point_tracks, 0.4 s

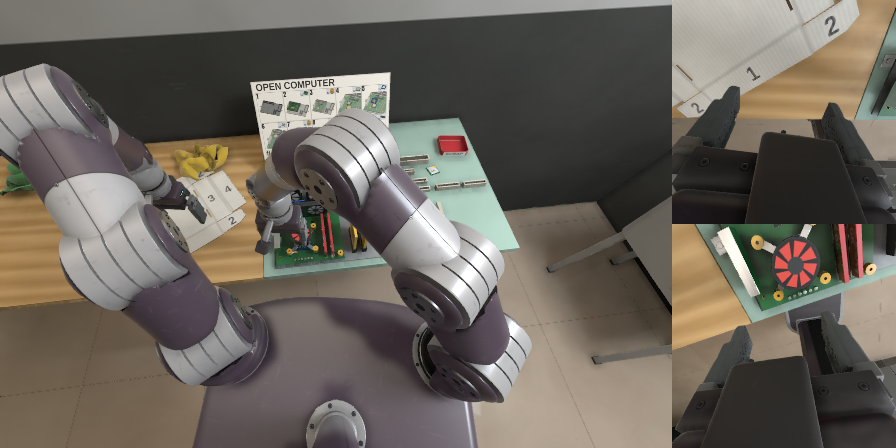R -126 36 740, 0 48 88, 100 4 -2, 80. L -399 -20 756, -1 48 88, 100 5 -2, 94. Base. Camera 806, 1 -49 -87
0: (277.0, 212.8, 0.635)
1: (265.7, 236.4, 0.741)
2: (304.8, 237.9, 0.739)
10: (156.8, 188.2, 0.651)
11: (203.1, 216.2, 0.755)
12: (159.7, 214.1, 0.757)
base: (0.000, 0.000, 0.000)

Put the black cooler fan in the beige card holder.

0: (280.1, 211.0, 0.638)
1: (268.1, 234.7, 0.744)
2: (307.1, 236.4, 0.742)
10: (160.2, 186.2, 0.653)
11: (205.6, 214.5, 0.757)
12: (162.3, 212.3, 0.759)
base: (0.059, -0.066, 0.151)
